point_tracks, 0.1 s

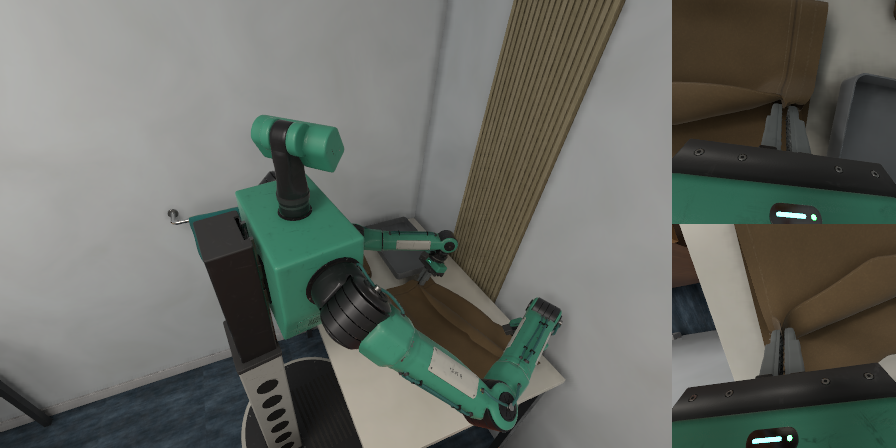R 586 433 1076, -12 82 56, -35 -56 75, 3. L 356 238 1356, -37 82 44, -36 -56 75, 7. Base. Camera 1080, -2 -79 -62
0: (528.7, 330.9, 1.009)
1: (514.8, 356.9, 1.067)
2: (509.5, 350.8, 1.085)
10: (434.7, 257.9, 1.303)
11: (418.6, 278.0, 1.366)
12: (422.1, 282.4, 1.346)
base: (0.000, 0.000, 0.000)

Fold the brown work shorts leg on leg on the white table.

0: (531.5, 332.0, 1.022)
1: (516.1, 357.4, 1.080)
2: (511.6, 352.2, 1.095)
10: (437.0, 259.1, 1.311)
11: (419.9, 279.0, 1.371)
12: (423.3, 283.2, 1.352)
